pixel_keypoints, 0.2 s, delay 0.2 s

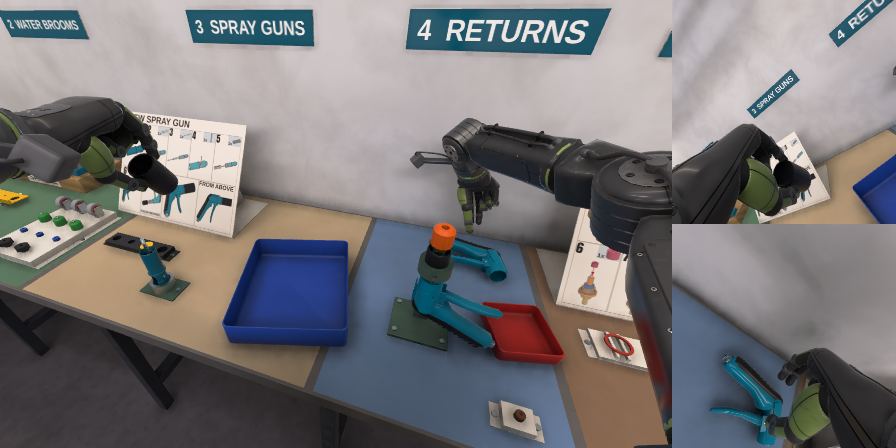R 322 -3 694, 17 95 25, 55 -30 78, 48, tips 15 15 124, 24 78 125, 7 78 125, -10 40 67, -21 40 59. L -254 -77 392, 7 33 94, -13 94 -32, 19, tips 14 -22 124, 15 -68 126, 7 -45 63, -10 -43 56, -22 -42 51. Base. Head -11 35. Camera 1283, 0 -81 -58

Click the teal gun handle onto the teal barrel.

R630440537628519540634507529t500501500i500499500m499500500r500500499l500499500 L224316500307424506313401494t501487497i501512497m500500500r500500500l500500500 B500500500
